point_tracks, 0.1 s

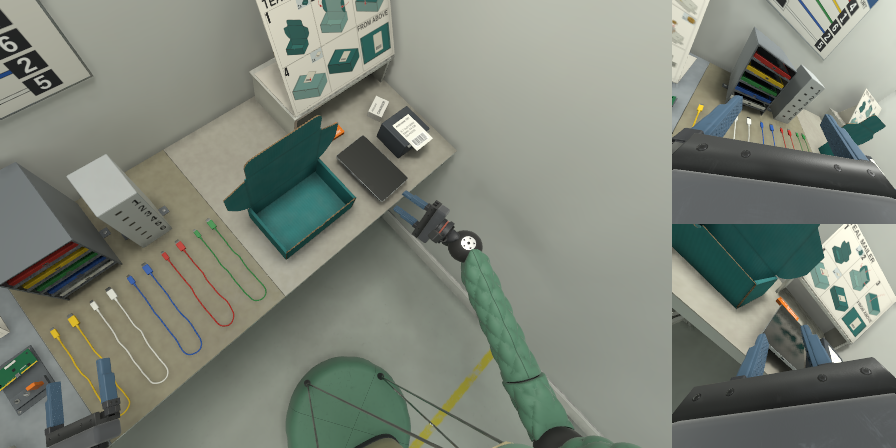R 191 -62 975, -76 -59 27, 34 -72 -61, 46. L -471 281 621, -37 -86 34, 88 -44 -17, 110. Base. Camera 956, 14 -33 -93
0: (436.7, 226.1, 0.942)
1: (396.4, 209.9, 0.995)
2: (407.0, 192.5, 0.955)
10: (84.9, 448.3, 0.579)
11: (104.7, 363.4, 0.610)
12: (51.1, 389.5, 0.631)
base: (0.000, 0.000, 0.000)

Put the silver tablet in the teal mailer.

0: (439.3, 225.4, 0.962)
1: (402.2, 207.3, 1.023)
2: (409.2, 193.6, 0.977)
10: (85.0, 448.2, 0.580)
11: (104.8, 363.4, 0.610)
12: (51.1, 389.4, 0.631)
